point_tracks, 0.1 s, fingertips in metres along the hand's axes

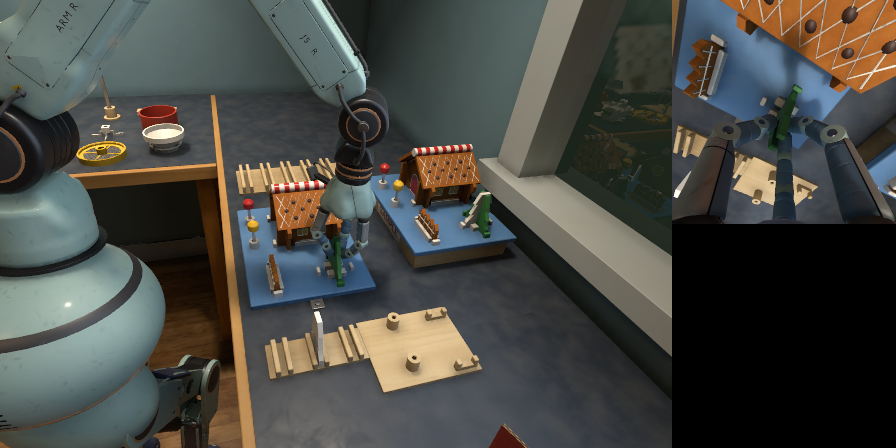R 6 44 734, -14 81 57, 95 -5 30, 11, tips 0 -18 147, 10 7 146, -10 7 146. Base. Camera 532, 5 -81 -58
0: (348.8, 191.2, 0.666)
1: (330.3, 247.6, 0.729)
2: (346.6, 246.4, 0.739)
3 thumb: (0.000, -0.018, 0.147)
4 index: (0.010, 0.007, 0.146)
5 middle: (-0.010, 0.007, 0.146)
base: (0.000, 0.000, 0.000)

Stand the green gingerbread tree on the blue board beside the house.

0: (349.0, 188.1, 0.662)
1: (316.9, 246.0, 0.718)
2: (359.7, 242.9, 0.743)
3 thumb: (0.000, -0.045, 0.146)
4 index: (0.037, 0.022, 0.146)
5 middle: (-0.036, 0.022, 0.146)
